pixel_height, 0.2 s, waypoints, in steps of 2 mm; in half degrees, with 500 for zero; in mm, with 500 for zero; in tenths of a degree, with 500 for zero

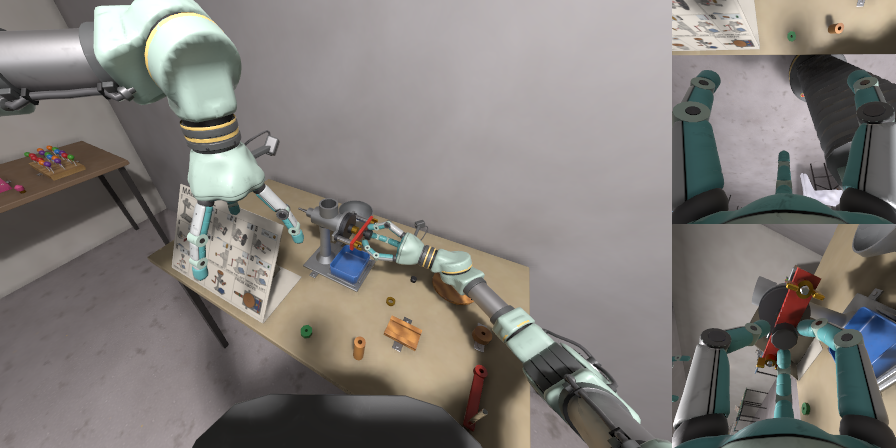R 102 499 535, -86 0 51, -7 99 -13, 37, tips 0 -27 146, 23 13 147, -23 13 146. L -143 269 288, 0 100 0, 100 0 -1, 142, tips 0 82 147, 71 -41 147, -71 -41 147. Base. Camera 1468, 0 65 76, 100 0 0

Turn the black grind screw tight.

R370235484553500469501t500501500i500500500m500500500 L245234600 B500500500
